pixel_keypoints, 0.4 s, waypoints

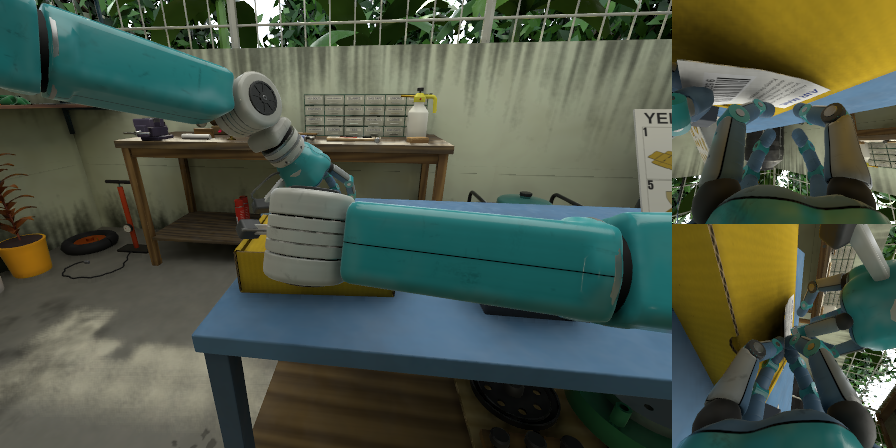R -10 7 451, 5 -1 100, 72 -69 -4, 0, tips 0 -5 124, 7 0 124, 0 7 123, -7 0 123. L 0 -34 524, 55 56 62, -84 34 43, 32, tips 0 23 123, 22 0 123, 0 -23 123, -22 0 123. Base. Head 0 22. Camera 276, 0 -93 -38

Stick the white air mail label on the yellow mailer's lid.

R484509501488512501497499500t500513492i488499493m500490495r512500493 L456418516486494516513477512t500501500i500500500m500500500r500500500 B500500500
